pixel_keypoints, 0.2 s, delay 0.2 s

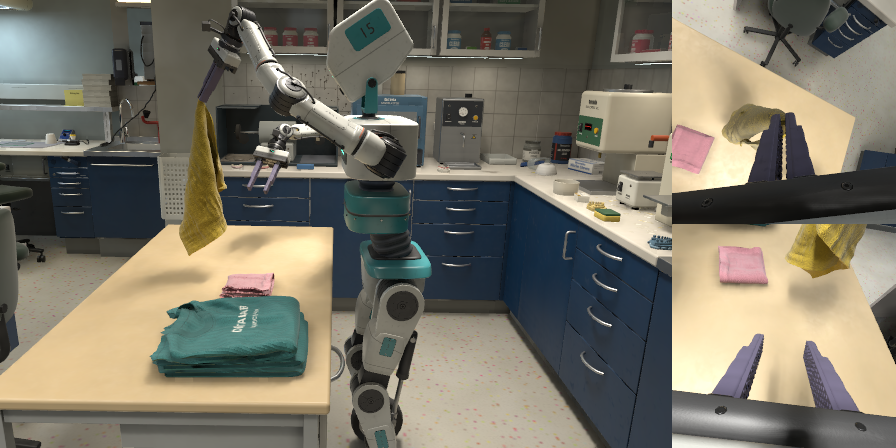R -280 -130 1994, -30 84 -45, -95 -22 22, 52. L -401 -386 1676, -52 77 36, -46 -61 65, 5. Base. Camera 1442, 2 -96 -26

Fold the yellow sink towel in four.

R434408496429446489411440492 L385257499365305499371314499 B500500500
